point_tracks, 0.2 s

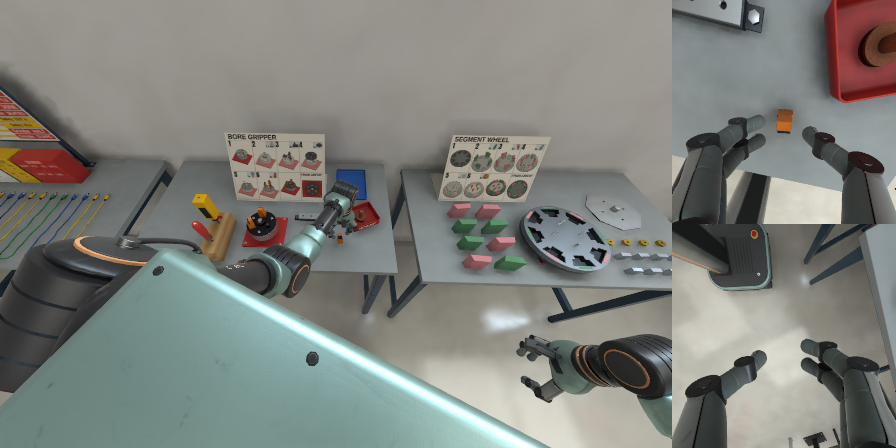R 439 327 512, 0 55 83, 43 -75 50, 37, tips 0 -28 145, 12 26 147, -12 26 147. L 17 36 895, -4 56 83, 99 -10 12, 40, tips 0 29 145, 12 -28 147, -12 -28 146. Base. Camera 830, 0 -56 -83
0: (573.8, 364.8, 0.412)
1: (527.0, 379.8, 0.498)
2: (527.1, 353.1, 0.527)
3: (0.000, -0.028, 0.145)
4: (0.012, 0.026, 0.147)
5: (-0.012, 0.026, 0.147)
10: (341.3, 214.1, 0.796)
11: (346.7, 231.2, 0.899)
12: (331.9, 232.7, 0.892)
13: (0.000, 0.029, 0.145)
14: (0.012, -0.028, 0.147)
15: (-0.012, -0.028, 0.146)
base: (0.000, 0.000, 0.000)

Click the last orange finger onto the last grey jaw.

0: (573.7, 364.7, 0.413)
1: (527.0, 379.6, 0.498)
2: (527.1, 353.2, 0.527)
3: (0.000, -0.027, 0.145)
4: (0.012, 0.025, 0.147)
10: (341.0, 218.5, 0.814)
11: (345.5, 234.8, 0.917)
12: (332.6, 236.1, 0.911)
13: (0.000, 0.025, 0.145)
14: (0.012, -0.026, 0.147)
15: (-0.012, -0.026, 0.146)
